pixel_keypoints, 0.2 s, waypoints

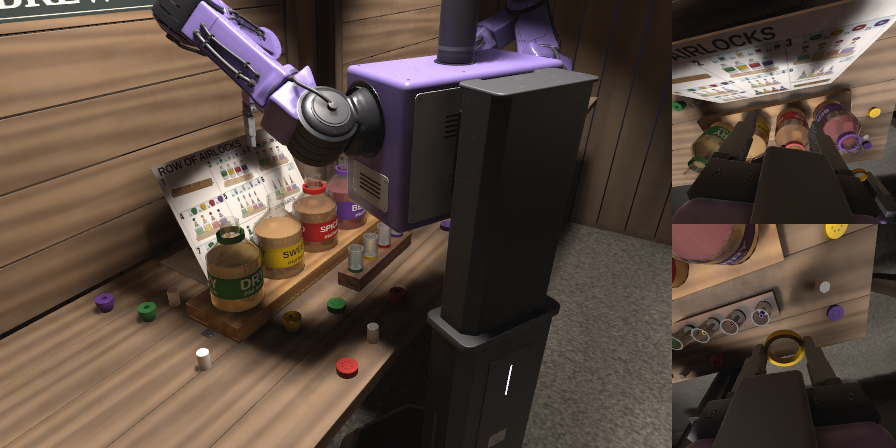R 197 -107 1259, 8 91 41, 65 -36 67, 54. L -168 -212 1234, 1 88 47, 84 -26 47, 74. Base. Camera 671, -1 -89 -46

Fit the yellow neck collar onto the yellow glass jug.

R560332476553411480570400473 L394286483417356484381366483
